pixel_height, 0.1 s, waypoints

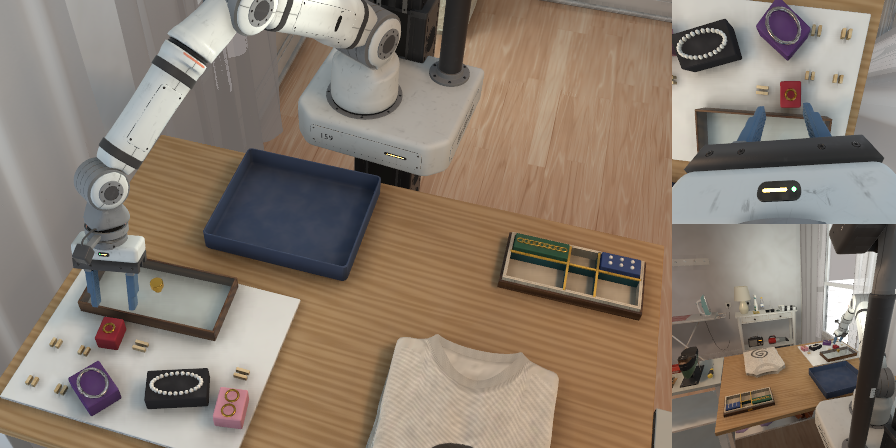R -380 1158 844, -4 94 -33, -99 -1 10, 54. Base. Camera 1248, 0 75 66, 100 0 0

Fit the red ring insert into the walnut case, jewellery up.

R106299092500501501500 B500500500
